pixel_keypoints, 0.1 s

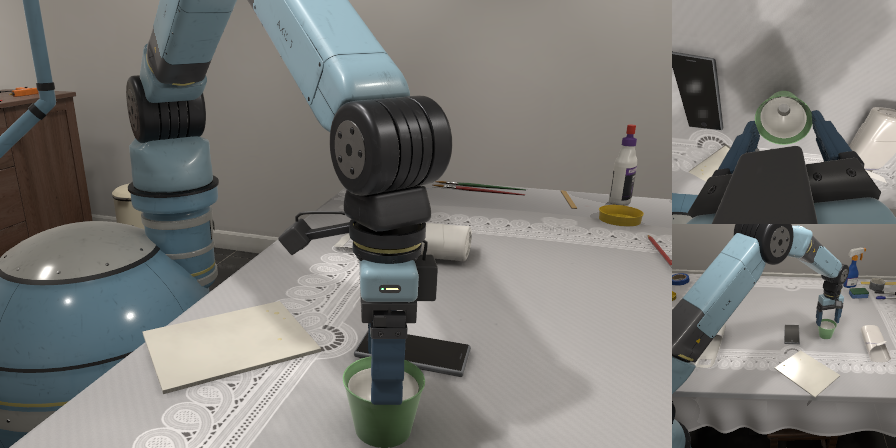R 48 141 581, 1 94 33, -2 33 -94, 76. Camera 405, -1 -94 -33

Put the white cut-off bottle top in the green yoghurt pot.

R549543500544669504550755495
